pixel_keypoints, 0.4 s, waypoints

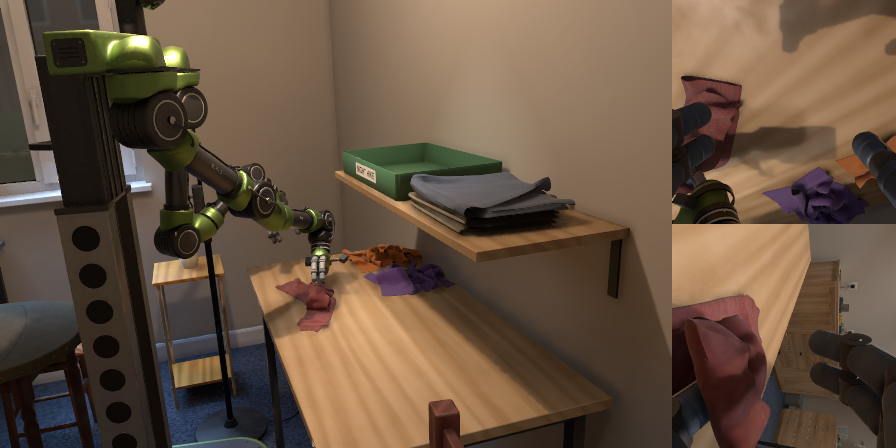R -48 173 1602, -1 52 -85, -7 -85 -52, 32, tips 0 -25 145, 12 24 146, -12 24 146. L -165 35 1898, 33 94 3, 59 -23 78, 90, tips 0 54 145, 12 -54 146, -12 -53 147. Base. Camera 670, -6 -96 -27

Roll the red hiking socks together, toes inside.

R484550489483603497481577488t500491500i500509500m500509500 L439464500460509498441519502t500500500i500500500m500499499 B500500500
